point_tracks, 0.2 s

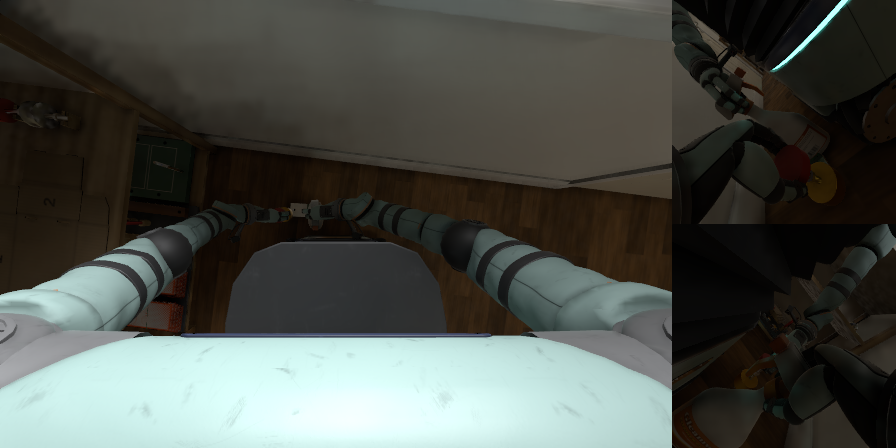R -67 -34 813, -28 -6 96, -96 4 -27, 25, tips 13 19 104, 18 56 105, 4 58 105. L -200 -28 880, 12 -8 99, -99 2 12, 44, tips 12 -11 104, 17 -68 105, 3 -68 106. Base. Head 0 62. Camera 1036, 0 1 -100
0: (322.6, 213.6, 0.698)
1: (320.9, 212.4, 0.819)
2: (307.1, 212.7, 0.807)
3: (0.013, 0.019, 0.104)
4: (0.018, 0.056, 0.105)
5: (0.004, 0.058, 0.105)
10: (263.7, 216.9, 0.761)
11: (268.6, 215.2, 0.883)
12: (286.4, 214.8, 0.876)
13: (0.012, -0.011, 0.104)
14: (0.017, -0.068, 0.105)
15: (0.003, -0.068, 0.106)
base: (0.000, 0.000, 0.000)
head: (0.000, 1.082)

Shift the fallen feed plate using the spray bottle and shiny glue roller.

0: (323.2, 213.6, 0.696)
1: (318.3, 212.3, 0.815)
2: (309.3, 212.5, 0.806)
3: (0.016, 0.052, 0.091)
4: (0.016, 0.036, 0.097)
5: (0.004, 0.044, 0.099)
10: (263.1, 216.8, 0.757)
11: (270.8, 215.0, 0.879)
12: (284.3, 214.7, 0.873)
13: (0.015, -0.048, 0.093)
14: (0.016, -0.044, 0.100)
15: (0.005, -0.053, 0.102)
